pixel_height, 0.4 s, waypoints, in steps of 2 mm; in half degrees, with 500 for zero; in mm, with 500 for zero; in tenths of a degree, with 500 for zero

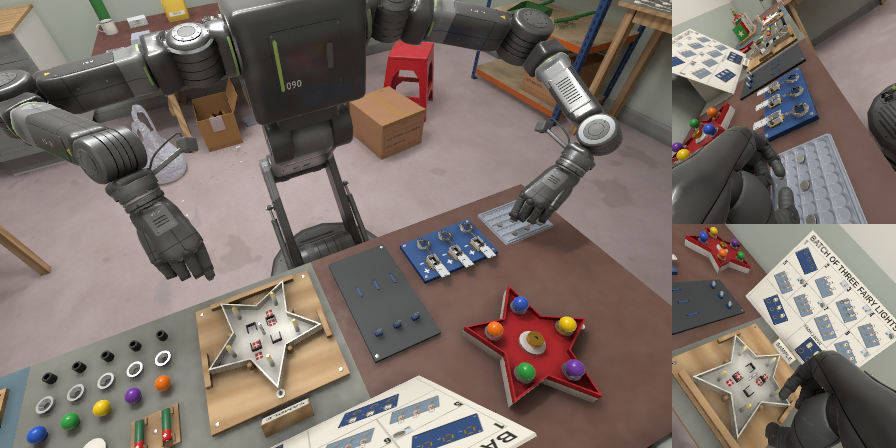R -271 468 344, 0 100 0, 67 0 -74, 17, tips 15 24 124, 15 69 125, 7 43 74, -10 40 66, -21 39 60. L 388 613 551, -10 100 0, 82 8 57, 4, tips 17 -33 106, 18 -61 107, 7 -43 74, -10 -41 66, -22 -39 60. Base. Camera 1420, -6 74 67, 100 8 0

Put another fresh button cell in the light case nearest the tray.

R201266476500500501500t500500500i500500500m500500500r500500500l500500500 L529214398496524495500t500500500i500500500m500500500r500500500l500500500 B501500500
